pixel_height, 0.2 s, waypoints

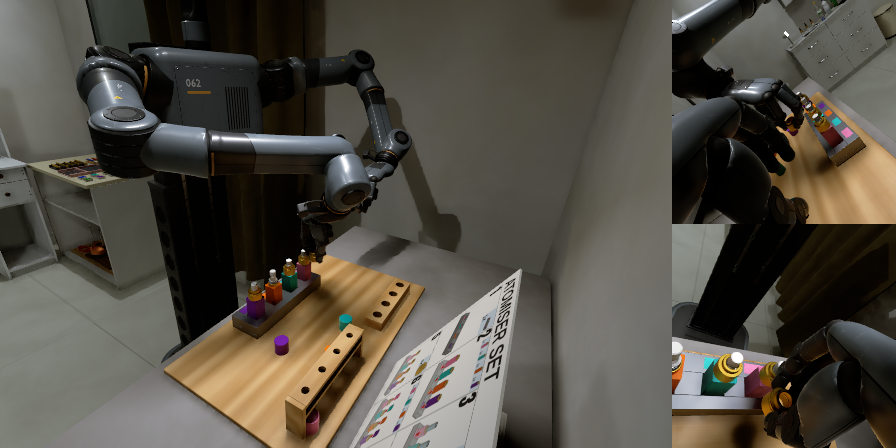R -34 362 652, 1 100 0, -47 1 88, 18, tips 17 30 123, 25 65 124, 6 63 125, -13 42 57. L 77 311 825, -18 94 -29, 52 34 79, 36, tips 17 -20 123, 26 -73 125, 6 -72 124, -13 -40 67. Camera 493, 1 40 91, 100 -4 0

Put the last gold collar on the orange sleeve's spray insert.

R294251148500461502485t504526491i499486495m500486493r500499501 L359206182500500500499t500500500i500500500m500501500r500500500
